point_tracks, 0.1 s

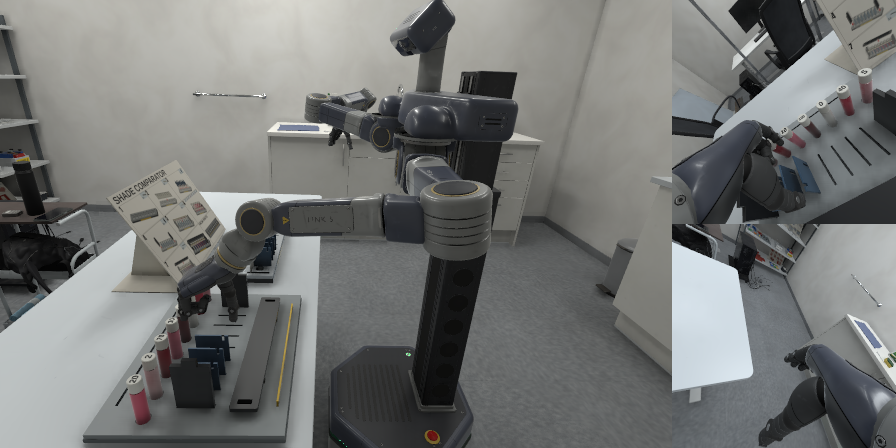R 20 -360 1611, -4 92 38, -78 -27 57, 96, tips 15 -12 123, 21 106 124, 4 106 125, -13 107 122, -28 104 102. L -243 173 671, -4 92 39, 100 2 4, 52, tips 15 -1 125, 15 -93 126, 6 -44 74, -10 -40 66, -22 -39 60. Base. Camera 550, 4 -92 -38
0: (340.6, 116.8, 1.565)
1: (349.6, 146.0, 1.578)
2: (329.6, 142.4, 1.644)
3: (0.015, -0.012, 0.123)
4: (0.021, 0.106, 0.124)
5: (0.004, 0.106, 0.125)
6: (-0.013, 0.107, 0.122)
7: (-0.028, 0.104, 0.102)
10: (200.2, 258.5, 0.624)
11: (226.4, 314.5, 0.672)
12: (188.1, 313.9, 0.670)
13: (0.015, -0.001, 0.125)
14: (0.015, -0.093, 0.126)
15: (0.006, -0.044, 0.074)
16: (-0.010, -0.040, 0.066)
17: (-0.022, -0.039, 0.060)
base: (0.000, 0.000, 0.000)

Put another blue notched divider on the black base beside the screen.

0: (340.6, 116.8, 1.565)
1: (349.6, 145.9, 1.578)
2: (329.6, 142.3, 1.644)
10: (200.2, 260.9, 0.623)
11: (226.3, 316.9, 0.671)
12: (187.9, 316.3, 0.668)
13: (0.015, 0.000, 0.125)
15: (0.006, -0.044, 0.073)
16: (-0.010, -0.040, 0.065)
17: (-0.021, -0.039, 0.060)
